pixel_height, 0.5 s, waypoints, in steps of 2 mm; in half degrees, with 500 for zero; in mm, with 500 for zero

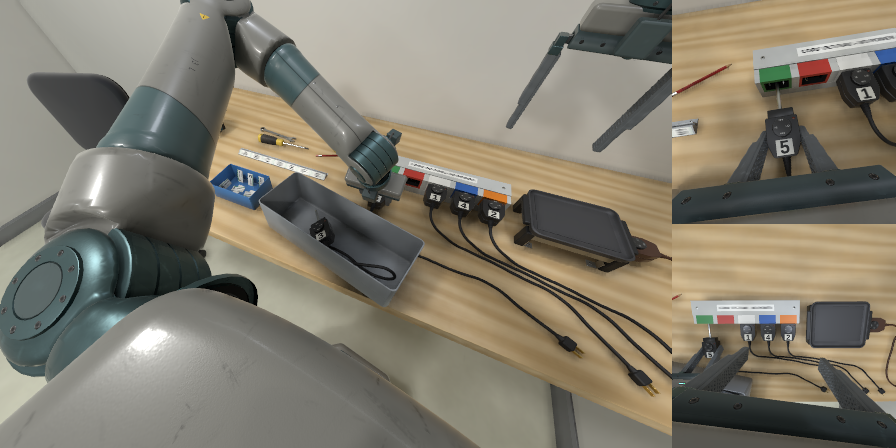R 399 227 380, 0 100 0, 84 0 -54, 128. L 118 473 446, 21 86 46, 91 -1 -41, 54. Camera 1360, 0 80 60, 100 0 0

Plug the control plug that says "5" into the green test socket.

R554130567 L381187444500500500490
